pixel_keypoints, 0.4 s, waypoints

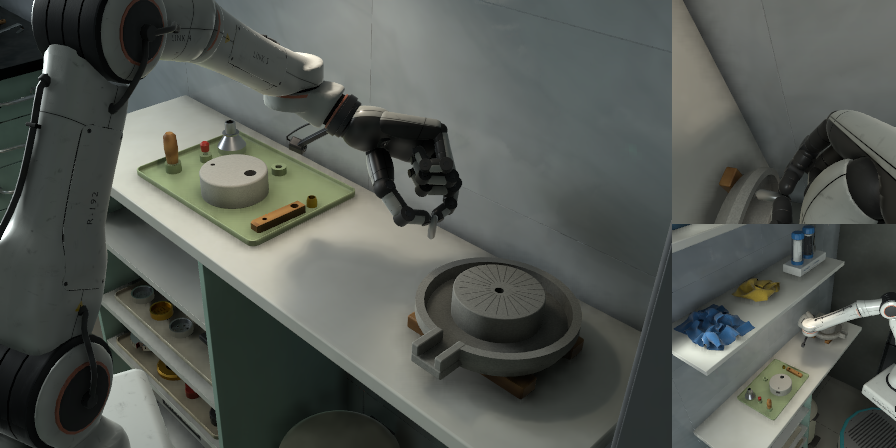R 146 -2 1142, 37 90 -21, 88 -27 38, 0, tips 25 52 155, 26 78 157, 9 63 92, -14 60 82, -31 59 74. Camera 728, 0 -85 -53

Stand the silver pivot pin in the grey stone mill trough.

R607405431636525428650519430t501507497i501493496m500501498r500501498l500501498
